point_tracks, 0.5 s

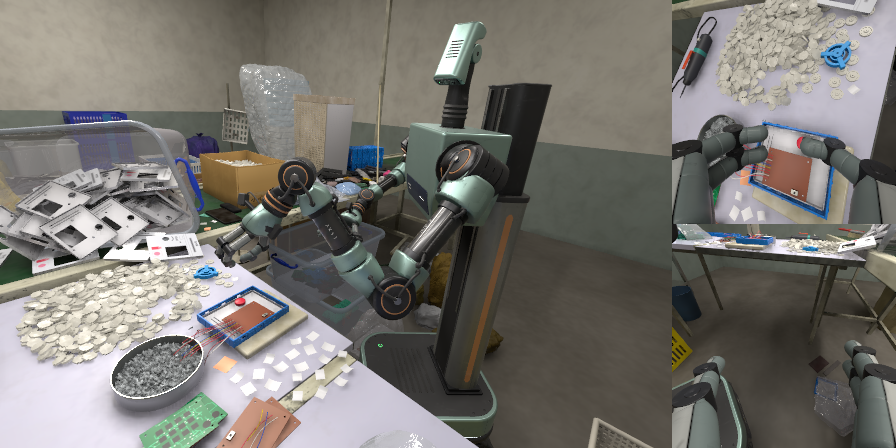R 3 55 1211, -51 68 -53, -85 -31 43, 126, tips 0 -75 146, 12 74 147, -12 74 147. L -218 81 680, -61 76 23, 41 5 91, 30, tips 0 24 130, 12 -23 130, -12 -23 131. Camera 1194, 5 -93 -37
0: (351.0, 216.5, 1.275)
1: (352.4, 243.9, 1.180)
2: (319.8, 231.3, 1.243)
3: (0.000, -0.075, 0.146)
4: (0.012, 0.074, 0.147)
5: (-0.012, 0.074, 0.147)
10: (264.7, 218.4, 0.652)
11: (241.2, 260.3, 0.703)
12: (224.7, 261.7, 0.657)
13: (0.000, 0.024, 0.130)
14: (0.012, -0.023, 0.130)
15: (-0.012, -0.023, 0.131)

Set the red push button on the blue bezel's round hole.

0: (351.0, 216.5, 1.275)
1: (352.3, 243.9, 1.180)
2: (319.8, 231.3, 1.243)
10: (269.8, 209.0, 0.651)
11: (239.7, 250.0, 0.694)
12: (224.2, 248.8, 0.647)
13: (0.000, 0.025, 0.129)
